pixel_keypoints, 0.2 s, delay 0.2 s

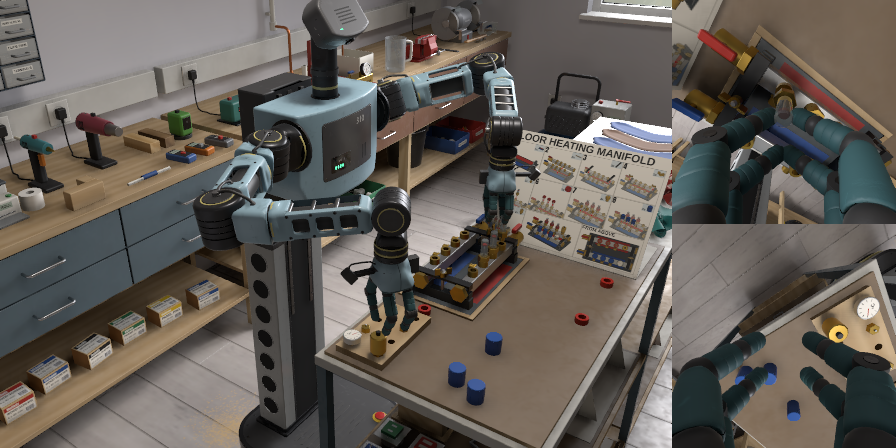R 99 174 1218, 3 89 46, -36 -42 83, 30, tips 19 -23 131, 19 23 131, -19 23 131, -19 -23 131. L 388 -17 1610, 2 88 48, -1 48 -88, 9, tips 19 12 130, 19 -13 130, -19 -5 127, -19 5 127. Base. Camera 889, -2 -89 -46

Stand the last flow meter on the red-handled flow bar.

R553556500557650502548630498t499501500i500500500m500500500r500500500 L662426503658495506657490501t500482492i499531481m500521487r500479487 B500500500
